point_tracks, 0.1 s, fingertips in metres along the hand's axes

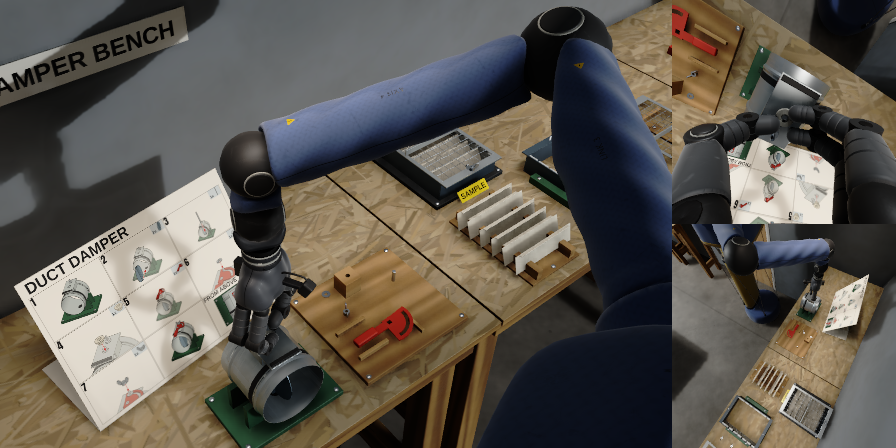R -111 180 1269, 0 73 68, -45 61 -65, 8, tips 0 -16 158, 15 14 160, -15 15 160. Base. Camera 2086, 0 -73 -68
0: (263.4, 282.4, 1.187)
1: (272.4, 325.7, 1.278)
2: (263.7, 337.8, 1.260)
3 thumb: (0.000, -0.016, 0.158)
4 index: (0.015, 0.014, 0.160)
5 middle: (-0.015, 0.015, 0.160)
base: (0.000, 0.000, 0.000)

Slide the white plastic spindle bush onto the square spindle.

0: (263.4, 282.4, 1.187)
1: (271.8, 326.6, 1.277)
2: (264.3, 336.9, 1.261)
3 thumb: (0.000, -0.014, 0.158)
4 index: (0.015, 0.013, 0.160)
5 middle: (-0.015, 0.013, 0.160)
